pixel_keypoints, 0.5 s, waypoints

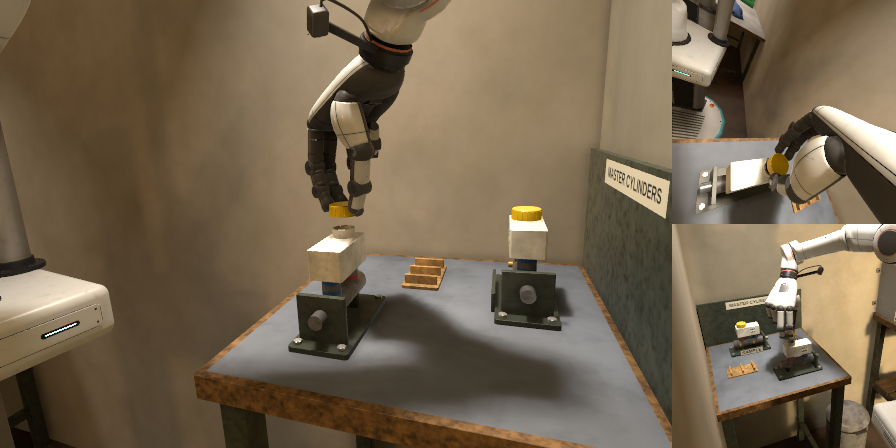R 11 -36 592, 7 97 22, -52 -16 84, 35, tips 21 37 177, 34 93 178, 9 93 178, -15 60 80, -31 59 72. Base. Camera 277, -6 -97 -22

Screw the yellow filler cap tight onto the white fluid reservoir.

R501334500513465509499460489t500507499i499497500m500497499r500500500l501500501
